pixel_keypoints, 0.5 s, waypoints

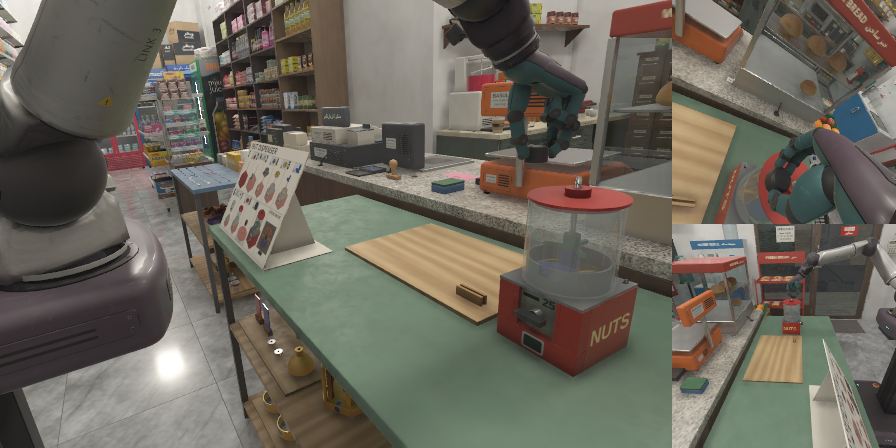R 292 -110 573, 6 95 31, 98 -13 18, 25, tips 15 27 124, 24 67 125, 6 66 125, -10 42 56, -22 41 51. Base. Camera 391, -7 -95 -31

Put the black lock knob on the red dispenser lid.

R756257421735401428753398425t500516495i499493498m500491497r500500500l500500500 B500500500
